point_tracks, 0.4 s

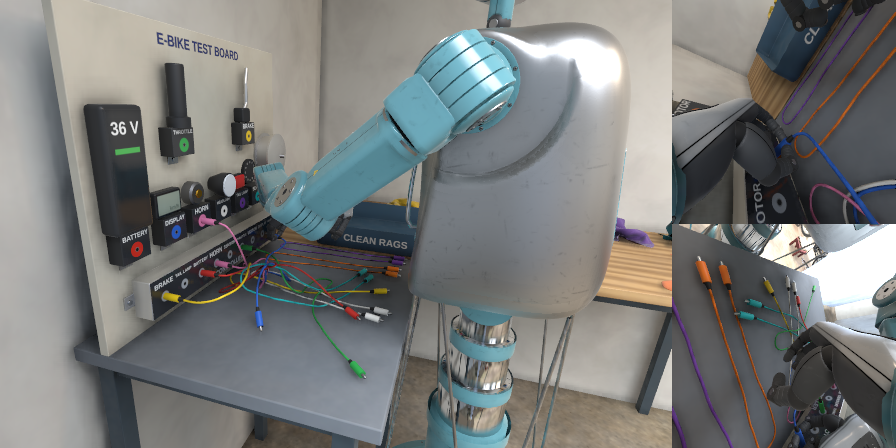R -14 29 1030, -42 82 39, 10 47 -88, 12, tips 17 28 106, 18 66 108, 6 43 74. L -168 42 1059, -31 88 37, -29 28 -92, 2, tips 18 -34 107, 19 -56 107, 6 -45 62. Base. Camera 429, 4 -95 -30
0: (349.2, 195.9, 0.983)
1: (329.1, 231.0, 1.044)
2: (330.1, 236.9, 1.016)
3: (0.017, 0.028, 0.106)
4: (0.018, 0.066, 0.108)
5: (0.006, 0.043, 0.074)
10: (285.0, 199.0, 1.015)
11: (271.9, 239.6, 1.049)
12: (275.3, 237.1, 1.069)
13: (0.018, -0.034, 0.107)
14: (0.019, -0.056, 0.107)
15: (0.006, -0.045, 0.062)
base: (0.000, 0.000, 0.000)

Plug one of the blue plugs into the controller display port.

0: (349.2, 195.9, 0.983)
1: (329.1, 230.9, 1.045)
2: (330.1, 237.0, 1.016)
3: (0.017, 0.027, 0.107)
5: (0.006, 0.044, 0.075)
10: (282.5, 199.6, 1.020)
11: (269.7, 239.9, 1.054)
12: (272.9, 237.6, 1.073)
13: (0.020, -0.047, 0.101)
14: (0.022, -0.043, 0.098)
